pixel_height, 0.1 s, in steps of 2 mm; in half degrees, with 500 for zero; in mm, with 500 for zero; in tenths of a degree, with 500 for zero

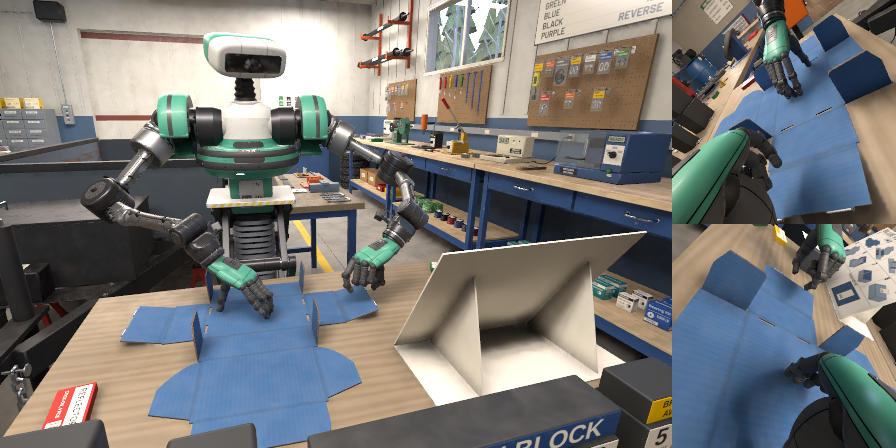R -213 436 769, 1 100 0, 100 -1 -10, 96, tips 15 -12 123, 21 106 124, 5 105 124, -12 107 121, -28 103 103. L 65 410 812, -14 99 -8, 85 16 51, 36, tips 16 -12 114, 15 -82 116, 6 -44 74, -10 -40 67, -21 -39 60. Base. Camera 1252, 0 29 96, 100 0 0

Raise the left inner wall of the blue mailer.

R243312401501500502500t500500500i500500500m499503501r500500500l500502499 L363292417500500500495t500495493i500503493m500500500r500500500l500500500 B500500500
